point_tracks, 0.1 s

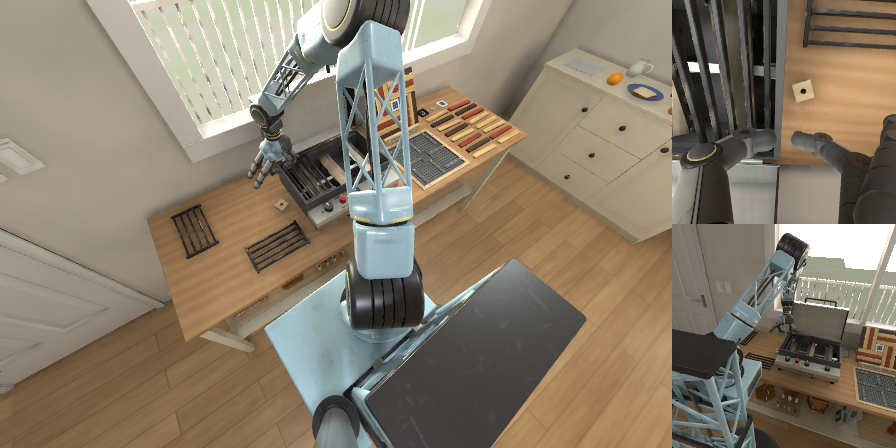R -224 -223 1035, -2 50 86, -83 48 -29, 17, tips 0 -21 158, 30 124 157, 0 19 160, -30 124 157. Base. Camera 954, 0 -53 -85
0: (275.5, 146.9, 0.932)
1: (284.9, 167.2, 1.041)
2: (277.0, 171.0, 1.030)
3: (0.000, -0.021, 0.158)
4: (0.030, 0.124, 0.157)
5: (0.000, 0.019, 0.160)
6: (-0.030, 0.124, 0.157)
base: (0.000, 0.000, 0.000)

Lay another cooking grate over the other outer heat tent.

0: (261.1, 151.4, 0.918)
1: (272.1, 171.5, 1.027)
2: (263.9, 175.3, 1.016)
4: (0.030, 0.125, 0.158)
6: (-0.030, 0.125, 0.157)
